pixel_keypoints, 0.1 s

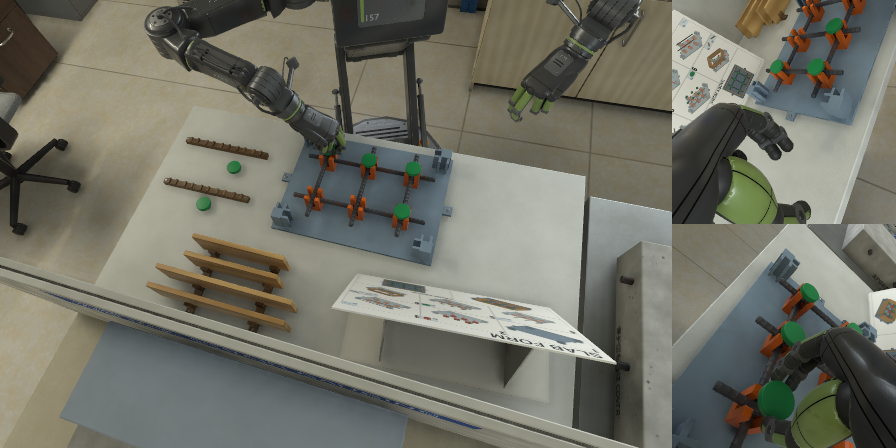R -23 -191 1018, 10 44 89, 96 21 -21, 31, tips 15 23 124, 24 69 126, 6 69 125, -10 43 56, -22 41 51. L 415 -254 892, 10 44 89, 83 -53 18, 49, tips 15 -15 124, 24 -79 125, 6 -78 125, -10 -40 66, -22 -40 60. Base. Camera 916, -9 -44 -89

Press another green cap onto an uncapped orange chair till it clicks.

R484334500482381499497385502t502517496i499490497m500494498r500500500l500500500 L709259500702312501677337499t500500500m500500500r500500500l500500500 B500500500
